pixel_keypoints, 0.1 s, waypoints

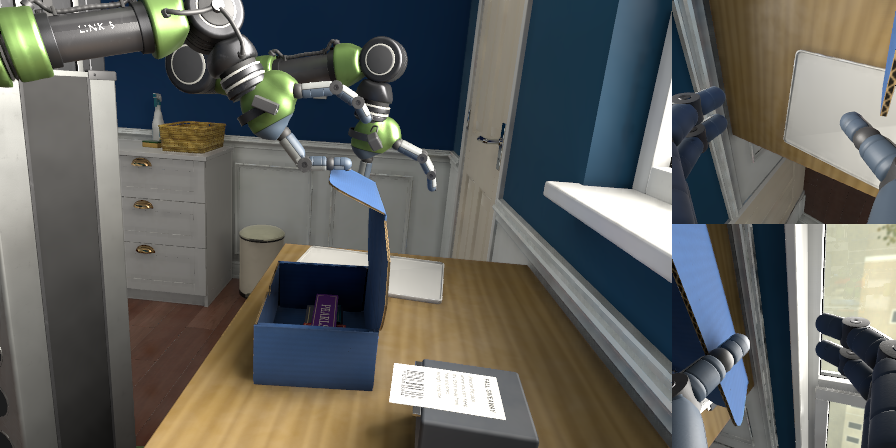R 20 -117 667, 93 37 9, 38 -89 -25, 51, tips 0 -36 146, 12 32 147, -12 32 147. L 122 -54 897, 46 87 18, -87 40 29, 89, tips 0 54 145, 12 -53 147, -12 -53 147. Base. Camera 378, 6 -96 -27

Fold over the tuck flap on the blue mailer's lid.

R439371518498475525529404525t500491500i500500500m500500500 L538366501538474502596434500t500500500i500500500m500500500 B501500500
